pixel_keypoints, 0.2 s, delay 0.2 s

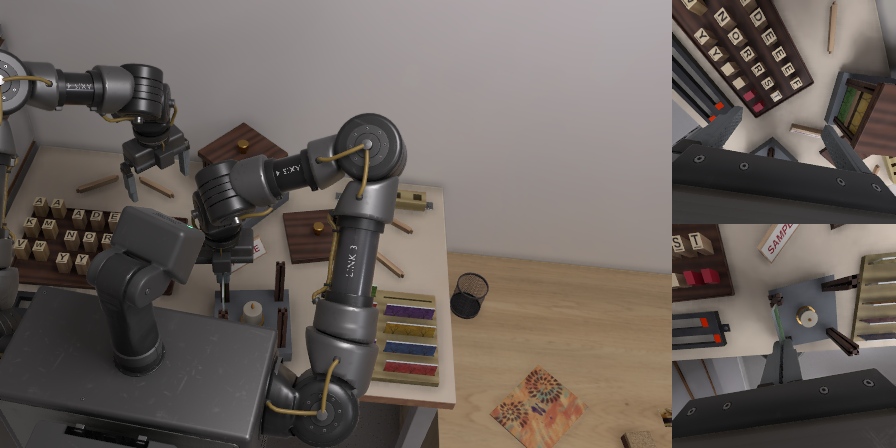R -211 97 1328, -10 60 79, 99 -1 13, 2. L -359 -86 1439, -9 65 75, 73 -47 49, 110. Base. Camera 1266, 10 -65 -76

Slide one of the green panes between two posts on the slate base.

R386527520383586516392585515 B500500500
